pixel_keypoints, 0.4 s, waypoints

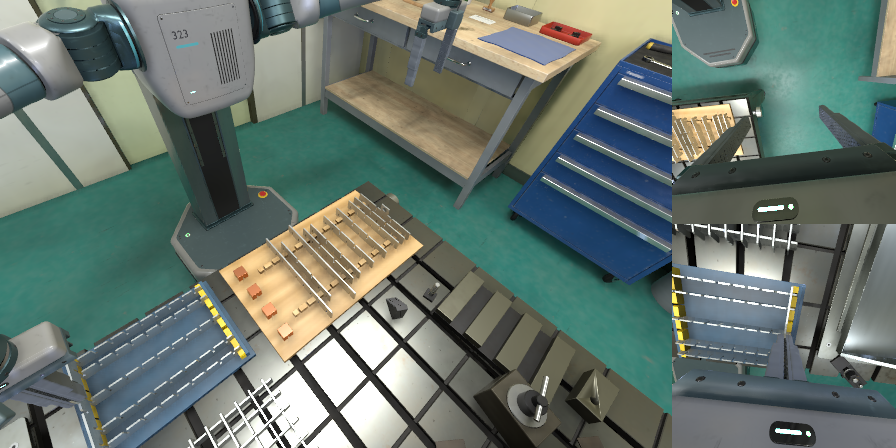R -420 272 474, -8 63 77, -75 48 -46, 3. L 248 -419 835, -8 63 77, 72 -50 48, 128. Base. Camera 662, 8 -63 -77

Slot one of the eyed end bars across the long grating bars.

R188732531248751522235763527 L602202500
